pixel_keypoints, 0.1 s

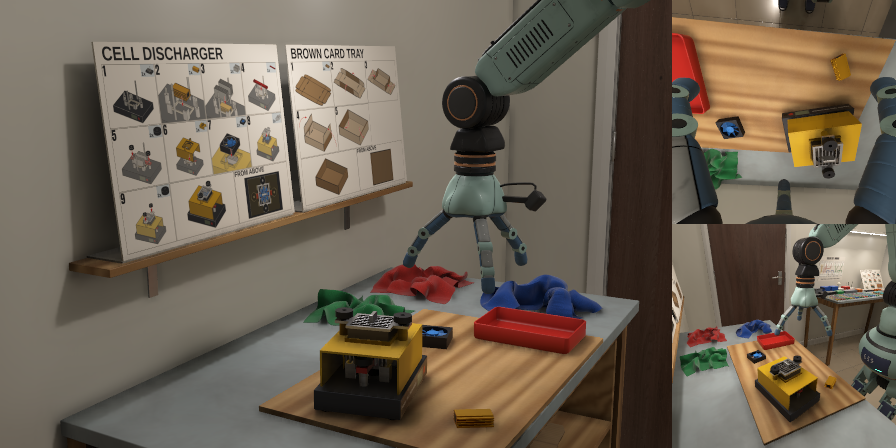R 202 73 1212, 1 98 20, -84 12 -53, 142, tips 0 -98 136, 86 50 136, -87 50 135. Base. Camera 495, -1 -98 -20

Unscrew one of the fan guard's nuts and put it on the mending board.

R626455495677571470571580522t500512508i491495507m508496506
